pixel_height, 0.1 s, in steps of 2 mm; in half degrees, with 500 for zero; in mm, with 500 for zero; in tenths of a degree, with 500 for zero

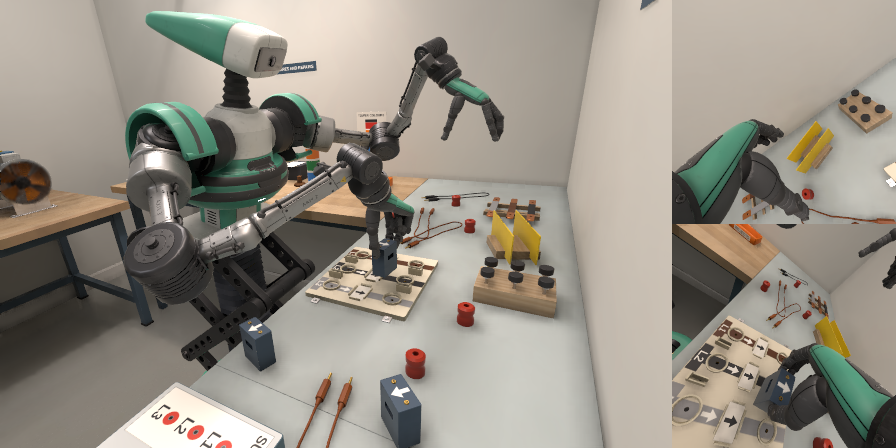R 81 315 678, -1 100 -1, 62 2 79, 46, tips 15 16 124, 23 76 126, 6 77 125, -10 43 56, -22 42 51. L 316 129 882, 0 100 0, -87 0 49, 96, tips 15 12 123, 21 -106 124, 4 -106 125, -13 -107 122, -28 -104 102. Base. Camera 1216, -2 36 93, 100 6 0

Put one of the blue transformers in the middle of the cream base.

R375241447501484500485t503537489i499480495m500482494r500500500l500500500 L469135543 B500500500
